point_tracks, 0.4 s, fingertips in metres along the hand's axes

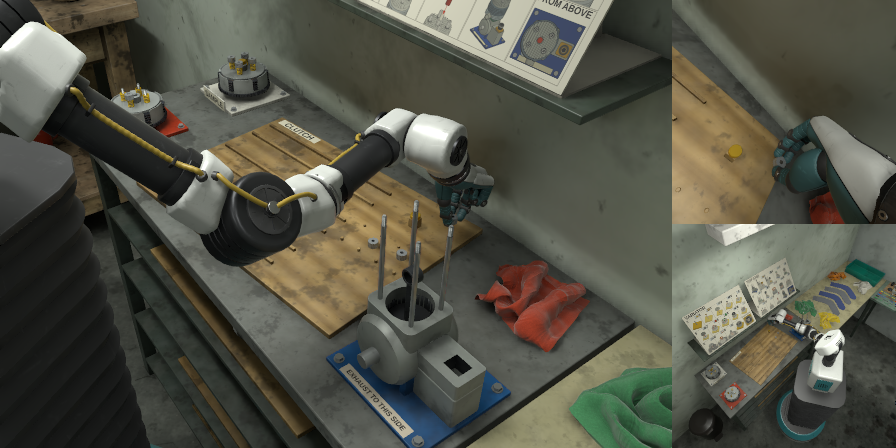R 198 -15 1160, 0 79 61, 63 -47 61, 10, tips 15 34 125, 23 59 126, 6 59 126, -10 43 56, -22 41 51. Base. Camera 759, 0 -79 -61
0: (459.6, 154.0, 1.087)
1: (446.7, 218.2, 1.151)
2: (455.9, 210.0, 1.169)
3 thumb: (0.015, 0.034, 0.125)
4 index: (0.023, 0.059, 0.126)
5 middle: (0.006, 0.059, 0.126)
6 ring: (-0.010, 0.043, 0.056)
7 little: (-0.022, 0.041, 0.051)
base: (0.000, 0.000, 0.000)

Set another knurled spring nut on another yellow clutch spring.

0: (459.1, 153.1, 1.087)
1: (447.8, 216.1, 1.154)
2: (454.0, 210.6, 1.166)
3 thumb: (0.016, 0.044, 0.122)
4 index: (0.023, 0.055, 0.124)
5 middle: (0.006, 0.054, 0.124)
7 little: (-0.021, 0.041, 0.052)
base: (0.005, 0.033, 0.121)
